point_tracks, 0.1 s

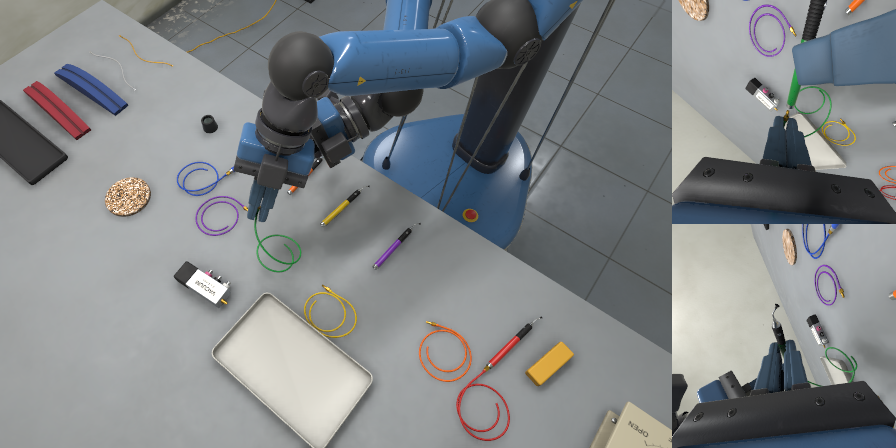R -96 -91 713, -86 51 2, 30 47 83, 9. L -112 -22 666, -32 70 64, 95 22 24, 5. Camera 1518, -3 -48 -88
0: (339.8, 124.7, 0.710)
1: (269.2, 158.9, 0.701)
2: (276.8, 169.7, 0.725)
10: (278.1, 140.2, 0.589)
11: (266.3, 209.8, 0.669)
12: (249.1, 205.8, 0.663)

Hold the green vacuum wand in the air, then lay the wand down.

0: (340.0, 124.9, 0.710)
1: (270.5, 160.8, 0.705)
2: (275.8, 168.2, 0.721)
10: (278.2, 140.5, 0.589)
11: (264.7, 209.6, 0.668)
12: (250.8, 206.4, 0.663)
